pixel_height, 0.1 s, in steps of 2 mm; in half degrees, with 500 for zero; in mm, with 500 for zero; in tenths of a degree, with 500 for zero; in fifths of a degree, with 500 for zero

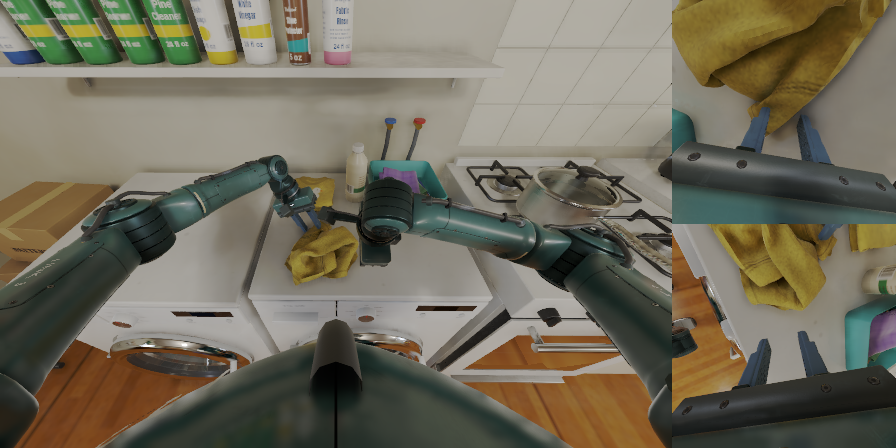R 67 381 311, 0 91 42, 2 -42 91, 36. L -76 486 479, 39 92 -4, -92 39 8, 36. Base. Head 0 45. Camera 1358, 0 71 71, 100 0 0

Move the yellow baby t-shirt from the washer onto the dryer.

R366246489 L311225435500500500500 B500500500
